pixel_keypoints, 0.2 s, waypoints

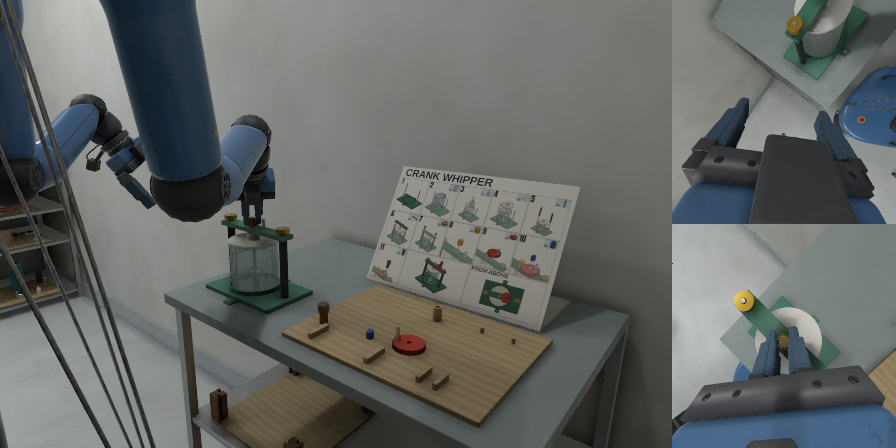R -189 -16 1092, -11 70 70, 97 -6 22, 16. L -413 -79 1140, 55 73 40, -20 58 -79, 94. Base. Camera 453, 0 -96 -27

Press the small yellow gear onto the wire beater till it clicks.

R415434503412495503421494500 L288388501 B500500500
